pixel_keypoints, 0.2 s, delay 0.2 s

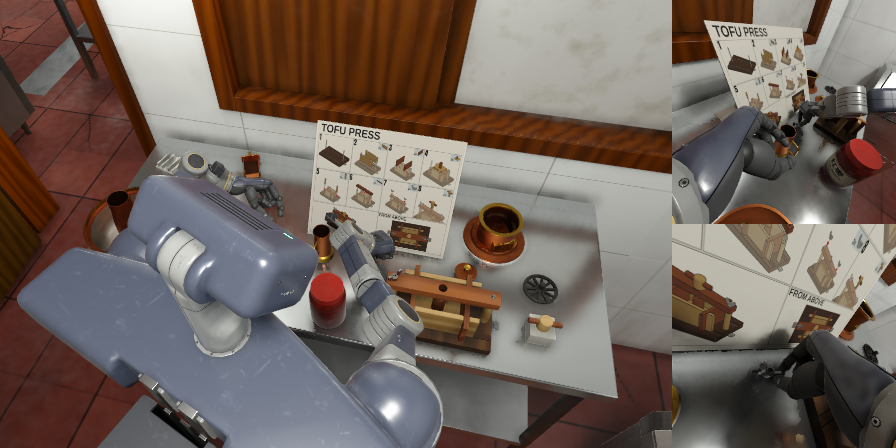R 111 95 1391, 2 62 79, 78 -51 38, 0, tips 15 39 124, 16 54 125, 6 43 73, -10 40 65, -21 39 58. L -159 -23 1260, 51 85 15, -76 52 -39, 5, tips 15 -32 125, 16 -61 125, 6 -44 74, -10 -40 66, -22 -39 60. Base. Camera 1179, -2 -61 -79

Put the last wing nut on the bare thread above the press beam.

R539509498534550497541543499t502512496i502490496m500500496r500500496l501500496 L414426500t500500500i499500500m500500500r500500500l500500500 B500500500
